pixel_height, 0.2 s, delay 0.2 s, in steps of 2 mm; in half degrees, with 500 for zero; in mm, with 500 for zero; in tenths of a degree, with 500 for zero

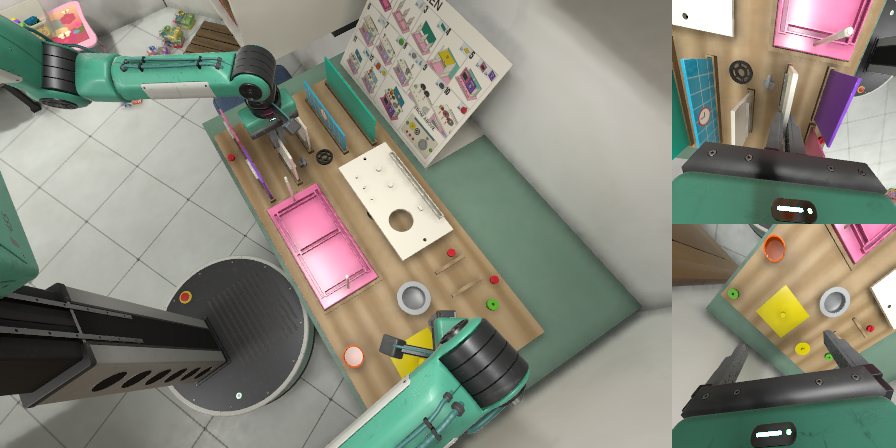R 133 629 -4, 0 100 0, 2 0 100, 110. L -172 696 471, 0 100 0, -86 0 -51, 5. Base. Camera 1620, -5 93 35, 100 6 0

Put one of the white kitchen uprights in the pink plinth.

R438360496 L276130500499516500495 B500500500
